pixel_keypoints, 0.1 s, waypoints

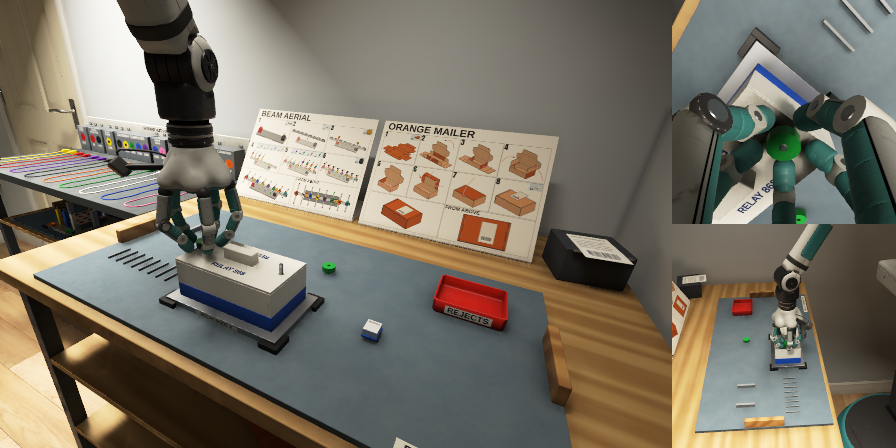R -213 24 521, -5 92 38, 64 -26 72, 33, tips 0 -24 146, 23 -8 146, 14 20 147, -14 20 147, -23 -8 146. Base. Camera 338, 5 -92 -38

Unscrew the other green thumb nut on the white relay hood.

R360410500348521524386519477t500500500i500500500m500500500r500500499l499500500 B500500500
